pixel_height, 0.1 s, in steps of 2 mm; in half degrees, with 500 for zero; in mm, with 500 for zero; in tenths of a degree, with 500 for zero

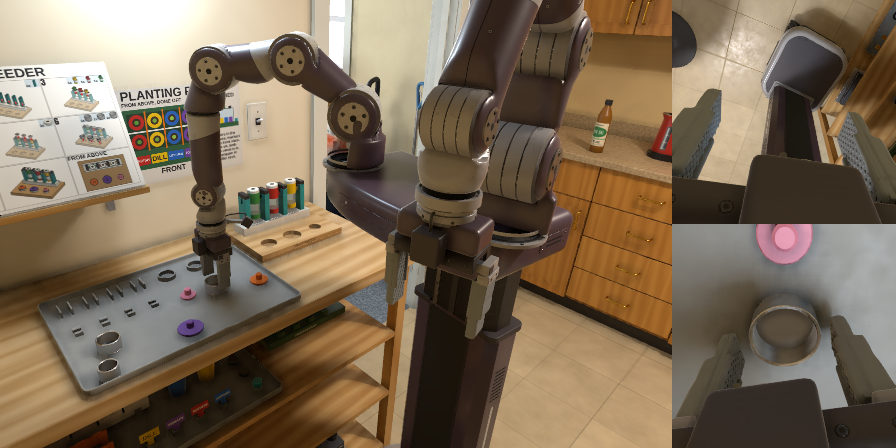R -280 614 987, -1 100 0, -67 -1 74, 70. L 126 324 464, 1 100 0, -79 0 61, 94. Base. Camera 1538, 1 42 91, 100 -3 0

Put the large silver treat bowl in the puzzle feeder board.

R215278458500500500500 L432306607 B500500500
